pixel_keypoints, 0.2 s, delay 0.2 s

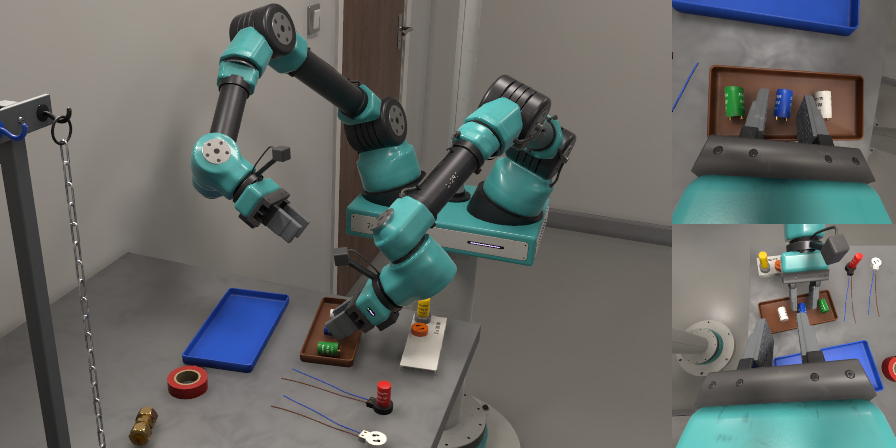R -73 8 1355, 76 64 -10, -29 21 -93, 32. L 8 170 1327, -72 53 45, 28 -37 88, 36. Camera 1574, 2 -91 -40

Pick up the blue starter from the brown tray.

L556597501
